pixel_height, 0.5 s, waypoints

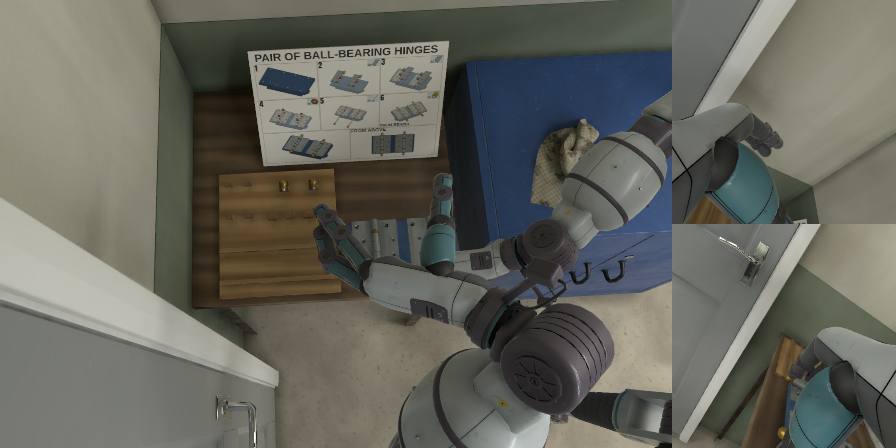R 219 1284 256, -31 95 -3, -95 -31 -5, 76, tips 21 -8 153, 21 123 155, 8 54 93. L 54 677 228, -18 37 91, 96 -14 24, 119, tips 21 14 152, 30 -130 154, 6 -130 154. Base. Camera 1385, 0 96 29, 100 0 0

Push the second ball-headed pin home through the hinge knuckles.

R393249101495502490474t500521500i500489500m500500500 L382203707500500500500t500500500m500500500 B500500500
